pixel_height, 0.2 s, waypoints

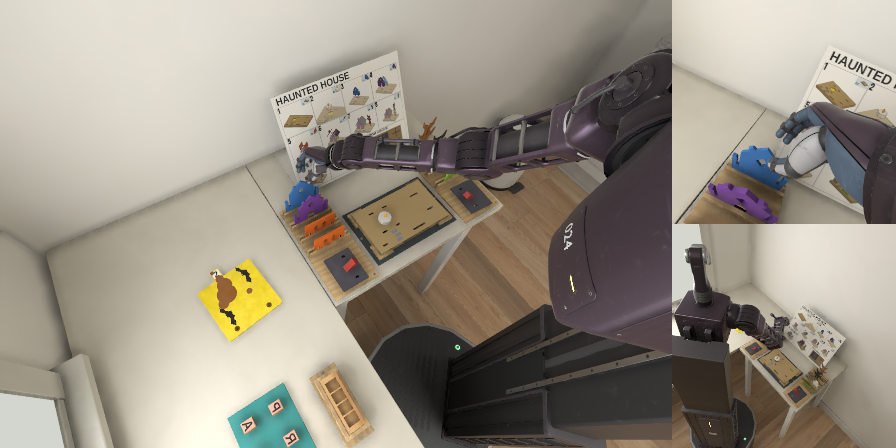R -57 773 608, -36 92 -14, -52 -8 85, 27, tips 12 19 104, 20 59 105, 5 59 105, -9 34 56, -18 33 50. Base. Camera 921, 3 86 51, 100 -3 0

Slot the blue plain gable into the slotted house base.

R303177136500500500491t500504500i500495500m500495500r500500500l500500500 B500500500
